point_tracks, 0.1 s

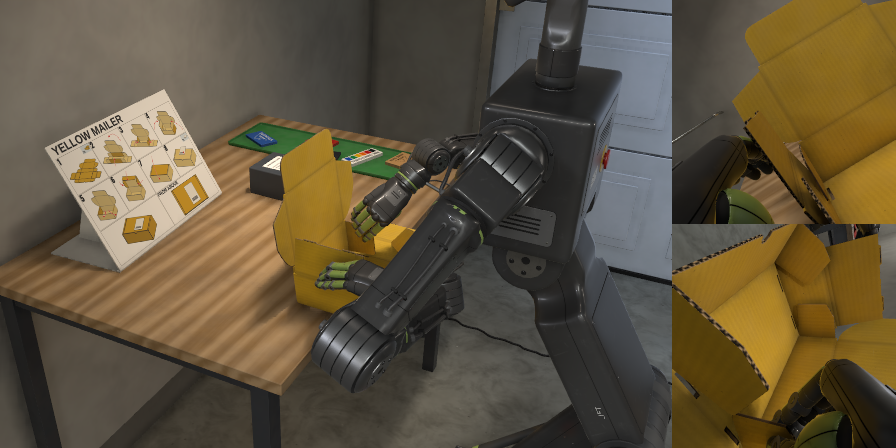R 66 23 1608, -52 58 63, -46 43 -78, 0, tips 15 38 124, 21 50 126, 4 49 125, -13 48 121, -28 49 109. L 27 138 1360, -42 53 74, 71 70 -9, 96, tips 15 12 123, 21 -107 123, 4 -106 126, -13 -107 122, -28 -103 103. Base. Camera 1655, 1 -88 -48
0: (396.2, 201.1, 1.532)
1: (366.9, 231.6, 1.616)
2: (363.0, 235.6, 1.600)
3: (0.015, 0.038, 0.124)
4: (0.021, 0.050, 0.126)
5: (0.004, 0.049, 0.125)
6: (-0.013, 0.048, 0.121)
7: (-0.028, 0.049, 0.109)
10: (379.6, 265.8, 1.271)
11: (371.8, 319.0, 1.354)
12: (327.4, 275.1, 1.365)
13: (0.015, 0.012, 0.123)
14: (0.021, -0.107, 0.123)
15: (0.004, -0.106, 0.126)
16: (-0.013, -0.107, 0.122)
17: (-0.028, -0.103, 0.103)
base: (0.000, 0.000, 0.000)

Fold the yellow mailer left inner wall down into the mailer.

0: (400.9, 206.3, 1.530)
1: (368.5, 233.0, 1.614)
2: (364.5, 237.0, 1.599)
3: (0.015, 0.072, 0.106)
4: (0.018, 0.027, 0.114)
5: (0.004, 0.044, 0.122)
6: (-0.011, 0.042, 0.118)
10: (383.3, 263.6, 1.277)
11: (374.7, 316.4, 1.360)
12: (330.5, 272.7, 1.369)
14: (0.022, -0.105, 0.124)
17: (-0.028, -0.104, 0.102)
